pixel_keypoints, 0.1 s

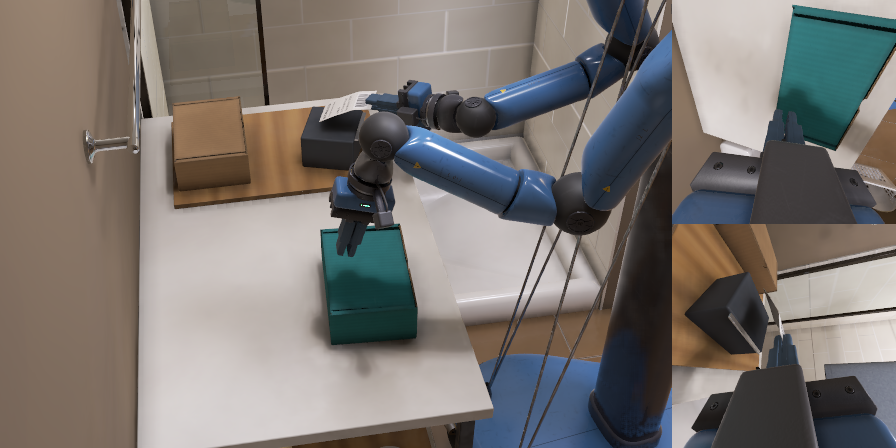R 76 -244 1926, -84 -20 51, -16 -80 -57, 0. L 17 36 1597, -25 75 61, 97 14 22, 7. Base. Camera 2057, -3 -77 -64

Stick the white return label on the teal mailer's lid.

R590329500537321499536312501 L528447500516531499503529500 B500500500
